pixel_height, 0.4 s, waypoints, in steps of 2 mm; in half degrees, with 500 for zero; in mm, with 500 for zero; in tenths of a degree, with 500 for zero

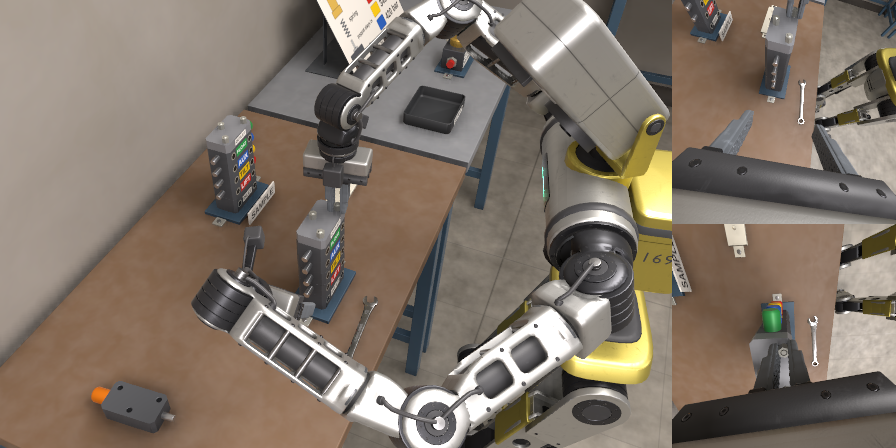R 6 795 874, 0 100 0, 97 0 -23, 12. L -79 775 636, 27 75 61, 92 0 -40, 79. Base. Camera 1856, 0 69 72, 100 0 0

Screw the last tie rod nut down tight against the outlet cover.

R336204530500500500512 L281299540500500500500 B500500500
